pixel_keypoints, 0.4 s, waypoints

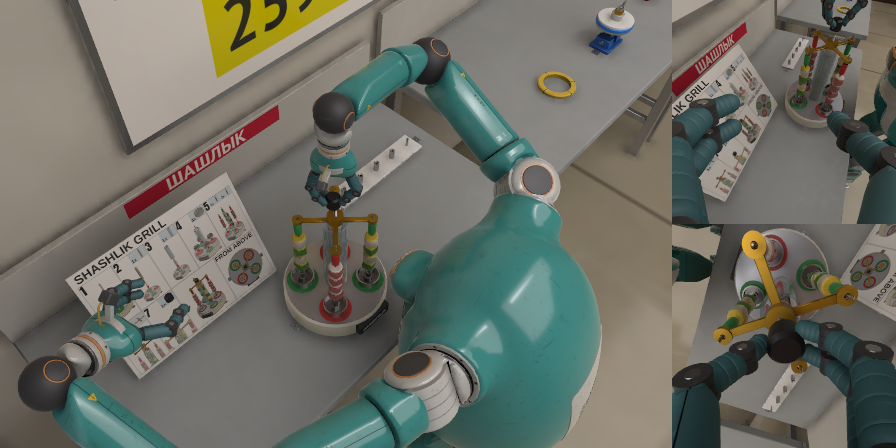R -5 -53 1236, 0 59 81, -97 -21 15, 21, tips 0 -20 145, 12 17 146, -12 20 147. L -295 127 1008, 38 -36 85, 90 34 -26, 73, tips 0 45 146, 12 -44 147, -12 -44 147. Base. Camera 1334, 0 -60 -80

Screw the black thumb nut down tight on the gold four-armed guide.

R498404504503466505491462503t500516494i500489496m500484495 L273669500347629499299596501t500500500i500500500m500500500 B500500500
